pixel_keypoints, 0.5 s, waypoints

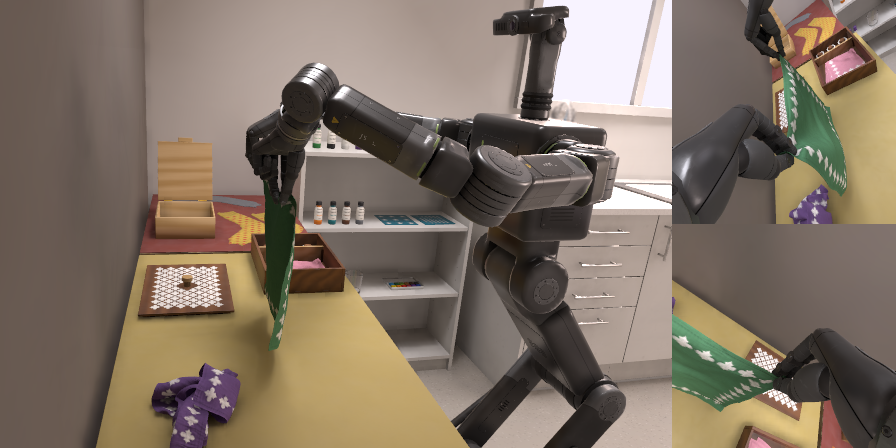R -164 -124 1224, -10 96 25, -96 -3 -27, 0, tips 15 40 125, 23 50 126, 6 49 125, -10 43 56, -22 42 51. L -95 -50 974, -11 94 32, 47 34 -81, 0, tips 14 -41 124, 23 -49 125, 5 -50 126, -10 -43 56, -22 -42 51. Base. Camera 587, 7 -96 -28

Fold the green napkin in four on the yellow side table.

R430334498433415501421414499t502521491i498491497m499492496r500500500l501499500 L450358502447461500444456501t504482493i498509496m500510494r500500500l501501500 B500500500
